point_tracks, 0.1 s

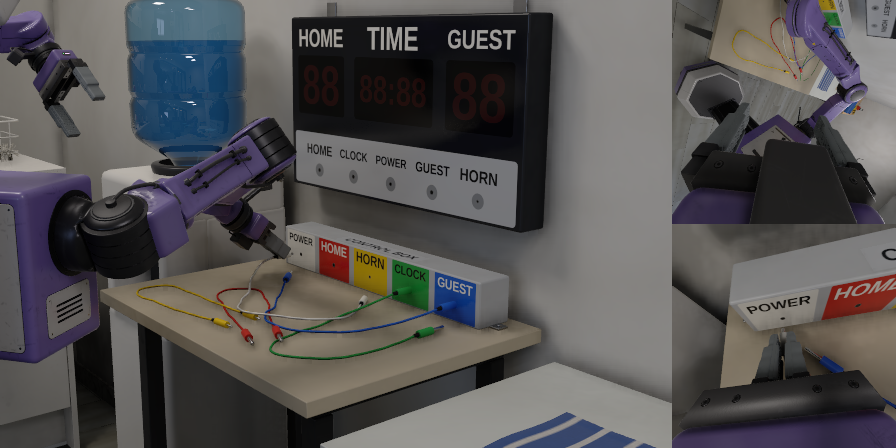R -117 55 1890, 61 52 60, 62 17 -77, 10. L -482 -212 1710, 58 78 -24, 60 -61 -52, 94. Camera 1305, 0 -98 -21
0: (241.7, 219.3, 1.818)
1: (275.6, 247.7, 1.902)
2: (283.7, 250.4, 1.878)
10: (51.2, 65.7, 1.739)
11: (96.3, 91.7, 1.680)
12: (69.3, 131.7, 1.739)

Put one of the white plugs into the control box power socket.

0: (246.2, 220.5, 1.824)
1: (281.3, 249.0, 1.904)
2: (286.7, 250.7, 1.889)
10: (51.2, 65.6, 1.738)
11: (96.2, 91.6, 1.679)
12: (69.3, 131.6, 1.739)
